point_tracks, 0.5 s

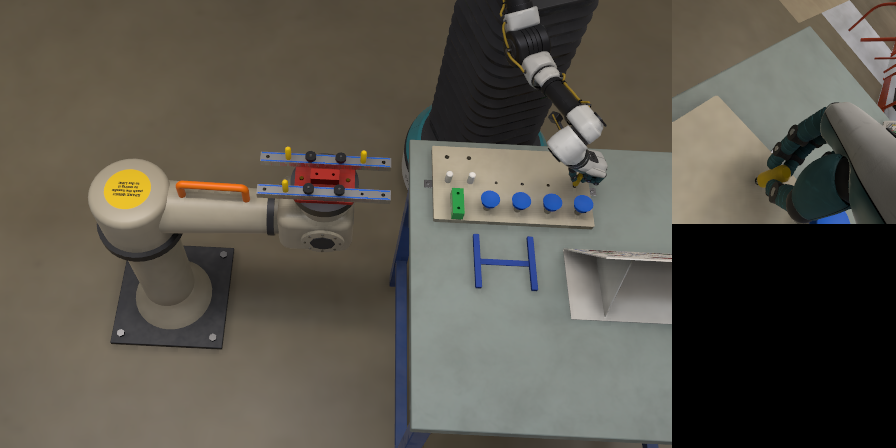R 639 -124 1908, -2 48 88, 98 -18 12, 8, tips 15 34 124, 24 56 126, 6 57 125, -10 40 62, -21 39 56. Base. Camera 2524, 2 -47 -88
0: (593.6, 150.1, 1.802)
1: (573.6, 176.8, 1.906)
2: (583.4, 175.0, 1.910)
3: (0.015, 0.034, 0.124)
4: (0.024, 0.056, 0.126)
5: (0.006, 0.057, 0.125)
6: (-0.010, 0.040, 0.062)
7: (-0.021, 0.039, 0.056)
base: (0.000, 0.000, 0.000)

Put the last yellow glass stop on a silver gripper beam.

0: (564.1, 142.1, 1.759)
1: (546.2, 168.5, 1.865)
2: (554.1, 169.5, 1.864)
3: (0.017, 0.048, 0.120)
4: (0.022, 0.048, 0.123)
5: (0.006, 0.050, 0.122)
6: (-0.010, 0.041, 0.058)
7: (-0.021, 0.040, 0.052)
